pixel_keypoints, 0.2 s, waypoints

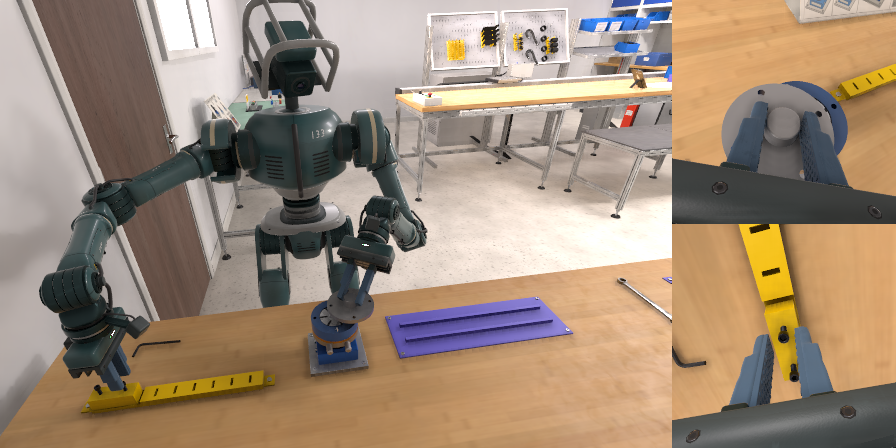R -400 282 623, 4 87 48, 13 47 -87, 20. L 30 147 683, -36 85 -38, -89 -19 42, 28. Base. Camera 604, -4 -87 -48

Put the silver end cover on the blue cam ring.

R259656500 L527531495503606486512611503
